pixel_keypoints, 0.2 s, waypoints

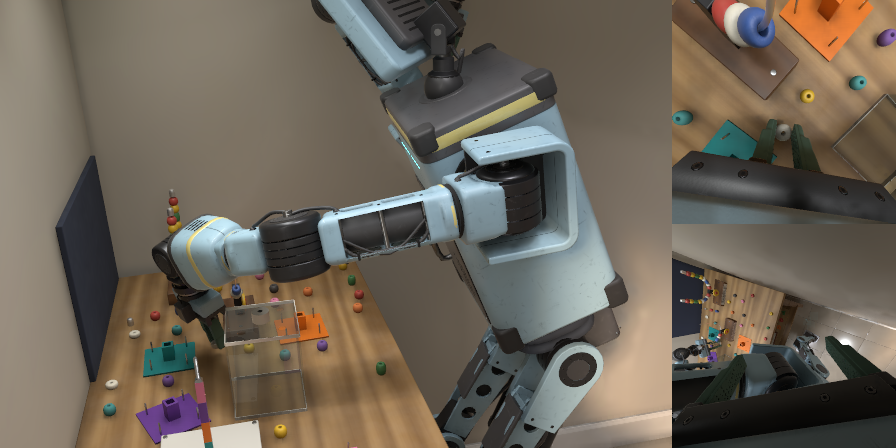R 213 -380 1667, -29 90 33, 73 -2 68, 110. L -232 224 1423, 26 83 50, 63 25 -74, 22. Base. Camera 765, -6 -93 -37

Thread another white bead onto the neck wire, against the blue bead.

R609173500574246500609257501 L355562486381638492376633481 B500500500
